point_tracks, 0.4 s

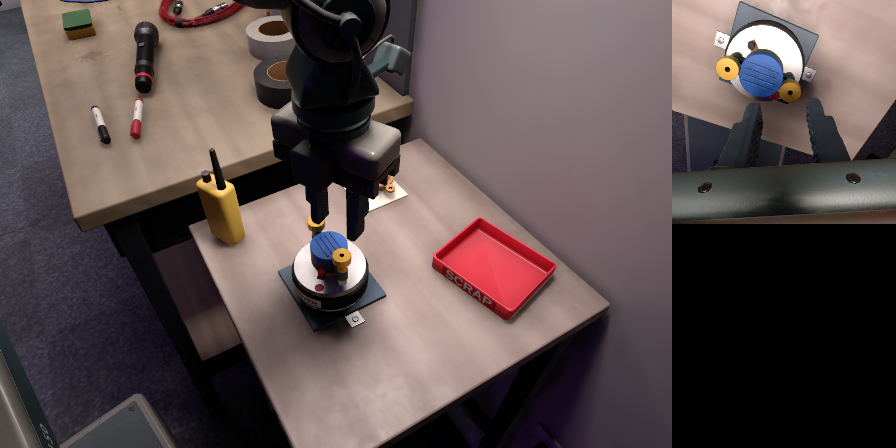R 1 -6 505, 3 69 73, 83 39 -40, 34. Base. Camera 511, -2 -69 -73
0: (333.2, 121.6, 0.418)
1: (315.4, 207.7, 0.516)
2: (358.3, 227.9, 0.495)
base: (0.000, 0.000, 0.000)

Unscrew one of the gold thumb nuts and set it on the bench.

0: (338.1, 161.1, 0.444)
1: (320.1, 236.1, 0.542)
2: (361.1, 256.4, 0.520)
